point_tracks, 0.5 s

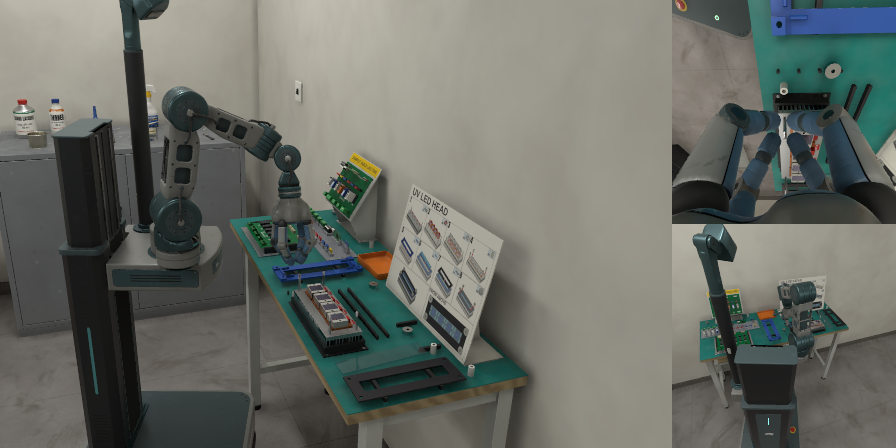R -110 89 1648, 6 99 14, 90 1 -43, 18, tips 0 -19 157, 18 0 157, 0 18 157, -18 0 157. Base. Camera 792, 3 -93 -36
0: (290.2, 211.4, 1.631)
1: (287.1, 256.5, 1.656)
2: (299.7, 256.9, 1.639)
3: (0.000, -0.019, 0.157)
4: (0.018, 0.000, 0.157)
5: (0.000, 0.018, 0.157)
6: (-0.018, 0.000, 0.157)
base: (0.000, 0.000, 0.000)

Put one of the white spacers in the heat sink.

0: (290.0, 240.3, 1.660)
1: (286.9, 284.2, 1.684)
2: (299.5, 284.8, 1.668)
4: (0.019, 0.000, 0.158)
5: (0.000, 0.019, 0.158)
6: (-0.019, 0.000, 0.158)
